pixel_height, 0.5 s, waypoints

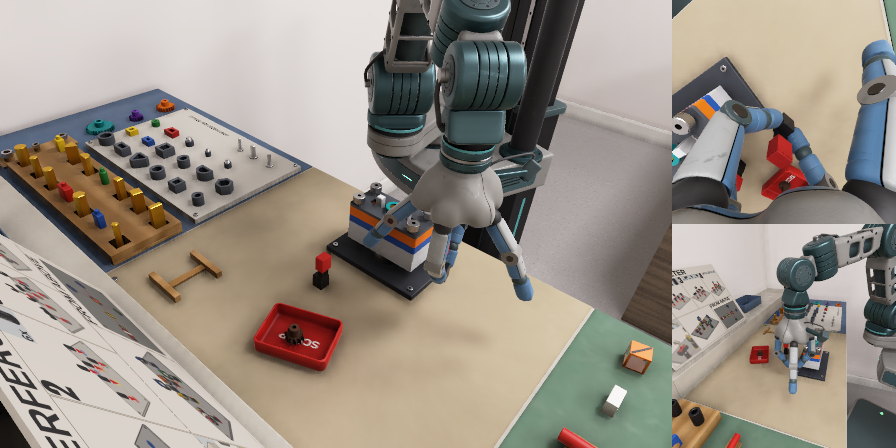R 158 452 521, 0 100 -1, -47 -1 -88, 12, tips 0 -15 156, 107 0 151, 0 16 157, -106 0 152. Base. Camera 537, 2 60 80, 100 -3 0

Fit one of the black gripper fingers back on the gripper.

R434223130501512500488t500512494i490500505m500480489r506500503 B500500500
